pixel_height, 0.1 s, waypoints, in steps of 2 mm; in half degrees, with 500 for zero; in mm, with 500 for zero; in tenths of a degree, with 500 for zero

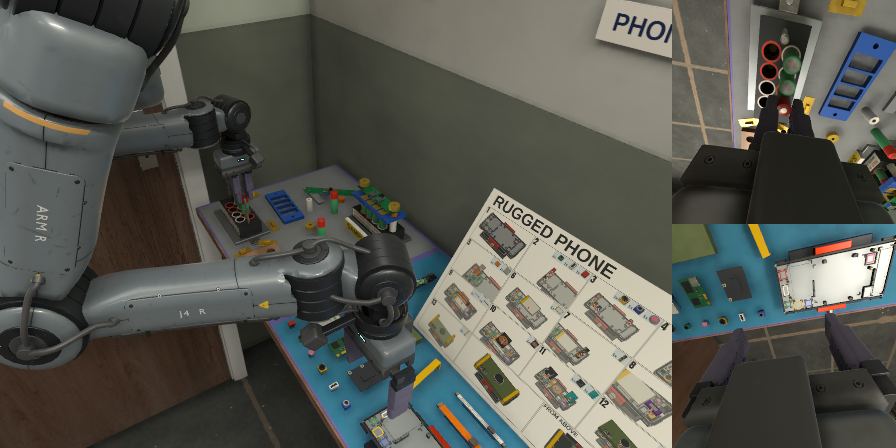R 47 571 389, 0 100 0, 51 0 -86, 94. L -233 607 926, 0 100 0, 86 0 51, 17. Base. Camera 1497, -1 60 80, 100 2 0

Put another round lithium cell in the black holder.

R374378463 L243196442500500500510
